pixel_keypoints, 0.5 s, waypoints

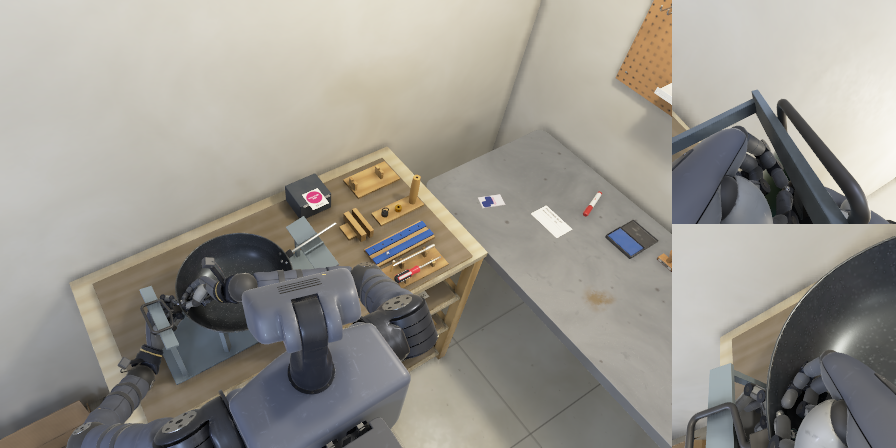R -411 211 1483, -81 57 14, -16 -44 88, 1, tips 18 35 106, 18 59 108, 6 44 74, -10 40 66, -21 39 59. L -414 210 1485, 81 -59 4, 55 73 -40, 0, tips 17 -36 106, 19 -54 108, 7 -43 69, -10 -41 61, -22 -40 55. Base. Camera 1478, 2 -62 -78

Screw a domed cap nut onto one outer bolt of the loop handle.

R381579500346619502346614498t500501499i500495499m500500500r500500500l500500500 L309655500t501497499i501502499m500500500r500500500l500501500 B500500500
